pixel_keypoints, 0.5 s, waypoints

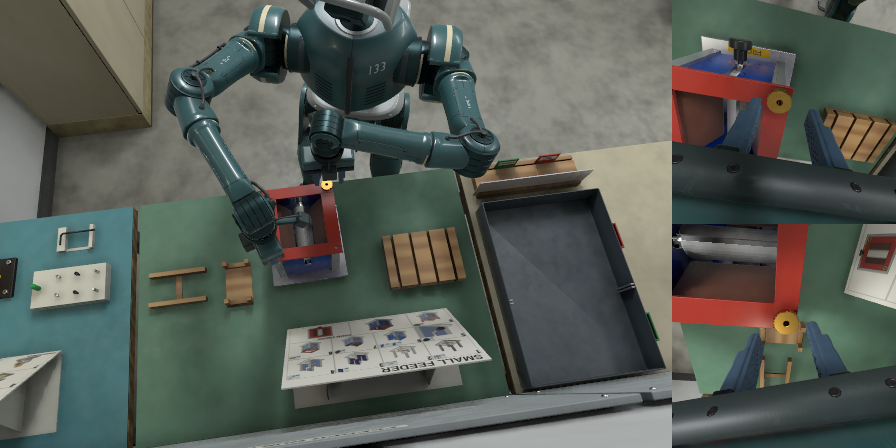R -149 57 1015, 0 37 93, 43 84 -33, 46. L -17 -106 1078, 1 37 93, 99 -10 3, 46. Base. Camera 1209, 0 -36 -93

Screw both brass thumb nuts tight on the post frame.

R373456495380483492388519484 L548375462557421463528428458
